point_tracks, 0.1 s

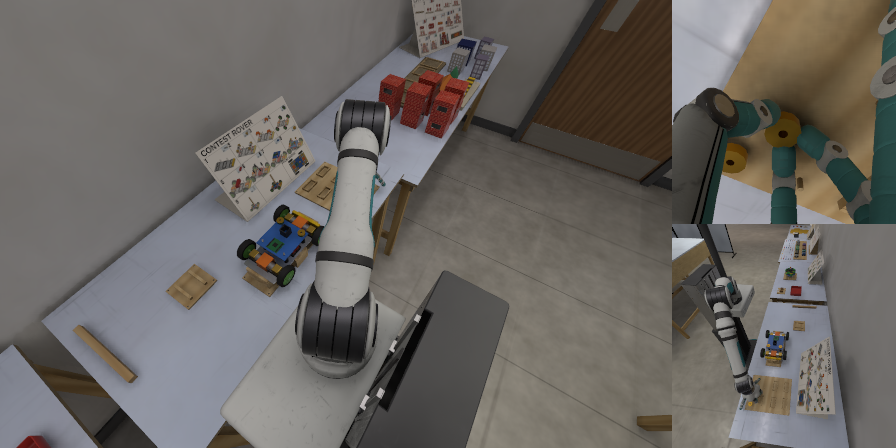R 96 -135 1151, 0 58 81, -59 -66 47, 20, tips 0 -18 146, 96 -31 143, 10 14 147, -11 15 146, -98 -32 141. Base. Camera 1735, 0 -58 -81
0: (361.2, 167.5, 1.054)
1: (362.0, 192.4, 1.142)
2: (355.8, 186.5, 1.160)
3: (0.000, -0.018, 0.146)
4: (0.096, -0.031, 0.143)
5: (0.010, 0.014, 0.147)
6: (-0.011, 0.015, 0.146)
7: (-0.098, -0.032, 0.141)
base: (0.000, 0.000, 0.000)

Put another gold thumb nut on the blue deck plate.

0: (361.6, 163.6, 1.037)
1: (361.2, 188.2, 1.129)
2: (357.2, 184.4, 1.141)
3: (0.000, -0.009, 0.141)
4: (0.099, -0.032, 0.141)
5: (0.004, 0.006, 0.142)
6: (-0.006, 0.009, 0.143)
7: (-0.096, -0.031, 0.143)
